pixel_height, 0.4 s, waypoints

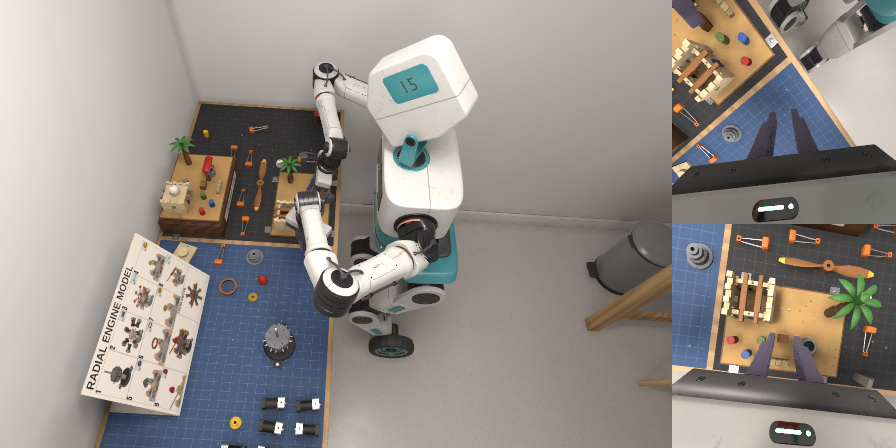R -39 1233 882, -32 95 2, 5 0 100, 34. L -34 1195 642, 0 100 0, 84 0 -54, 27. Base. Camera 1314, 4 85 53, 100 -4 0

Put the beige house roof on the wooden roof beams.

R311187119498500463500 L308249119 B500500500
